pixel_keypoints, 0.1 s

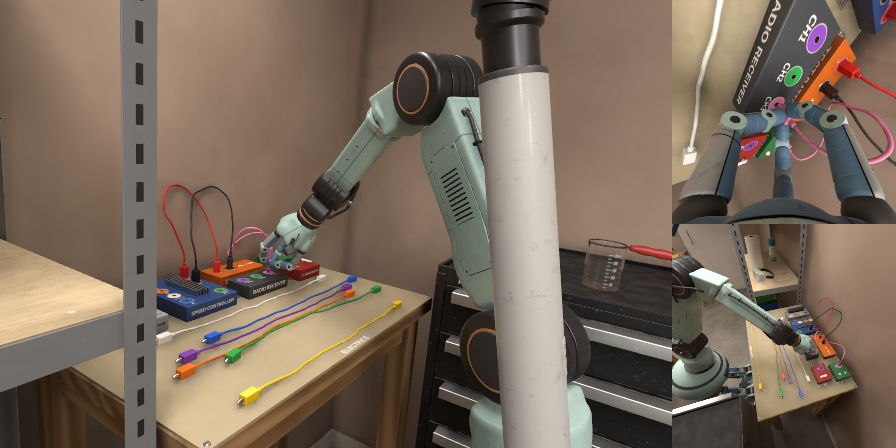R -153 90 1059, -60 66 46, -60 -75 28, 5, tips 0 -6 142, 12 4 146, -12 4 145. Base. Camera 356, 8 -98 -19

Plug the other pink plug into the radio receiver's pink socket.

R463506500437560501433551499t500500500i498499499m502499499 B500500500
